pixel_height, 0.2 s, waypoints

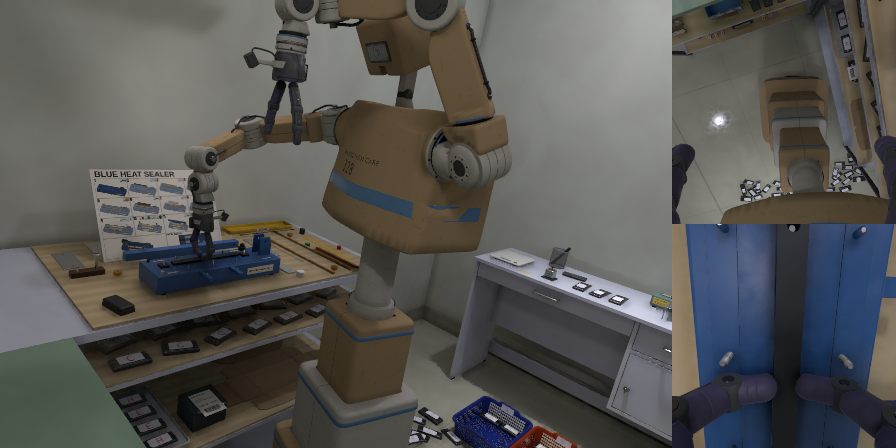R -335 522 1346, 5 100 1, 69 -3 -73, 12, tips 0 -13 130, 0 15 132. L -96 76 930, 0 100 0, -48 0 88, 126, tips 0 75 146, 0 -74 147. Base. Camera 600, 4 25 97, 99 -15 0

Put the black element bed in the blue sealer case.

R201258077500500500504t500497500i500503500 L281131524 B500500500
